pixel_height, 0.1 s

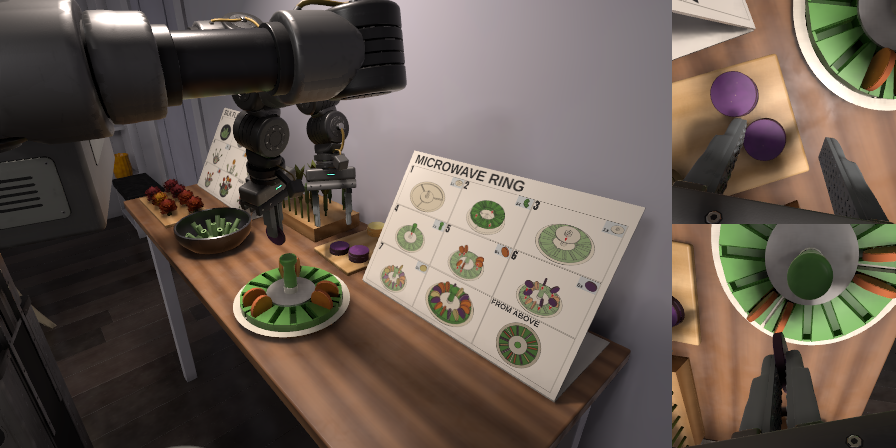R -136 354 733, -1 98 20, -56 16 -82, 6. L -21 393 851, 3 96 -28, -100 0 -9, 60. Base. Camera 497, -2 43 90, 100 4 0

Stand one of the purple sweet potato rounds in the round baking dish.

R268237123487514501499 L336224086517500502500 B500500500
